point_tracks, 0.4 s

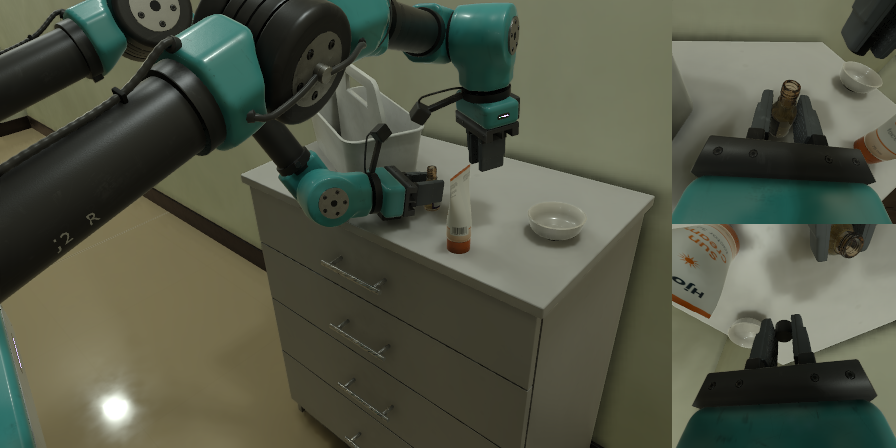R 236 -105 840, 15 82 55, -29 -49 82, 20. L 164 -64 923, 95 -11 29, 31 46 -83, 27. Camera 476, -9 -85 -51
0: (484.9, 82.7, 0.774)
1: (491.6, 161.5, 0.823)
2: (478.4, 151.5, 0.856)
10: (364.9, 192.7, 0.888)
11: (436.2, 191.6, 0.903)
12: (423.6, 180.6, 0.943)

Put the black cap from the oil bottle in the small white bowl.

0: (535.3, 111.4, 0.745)
1: (538.3, 186.0, 0.806)
2: (530.5, 180.0, 0.822)
10: (371.0, 187.3, 0.896)
11: (437.8, 183.2, 0.923)
12: (432.5, 178.7, 0.939)
